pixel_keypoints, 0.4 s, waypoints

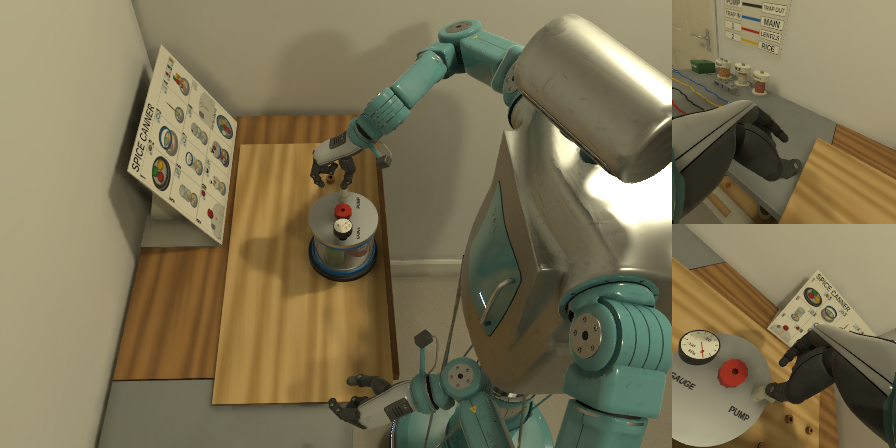R -8 -88 1321, 1 61 79, -100 -6 6, 19, tips 15 23 125, 16 71 125, 7 43 74. L 14 294 1077, -62 -6 78, 64 -61 47, 20, tips 15 -23 124, 15 -71 125, 7 -43 74. Base. Camera 1180, -1 -62 -79

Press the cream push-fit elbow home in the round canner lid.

R496386510507445509485444510t500500500i500500500m500500500 L554779500515735501499764499t500500500i500500500m500500500
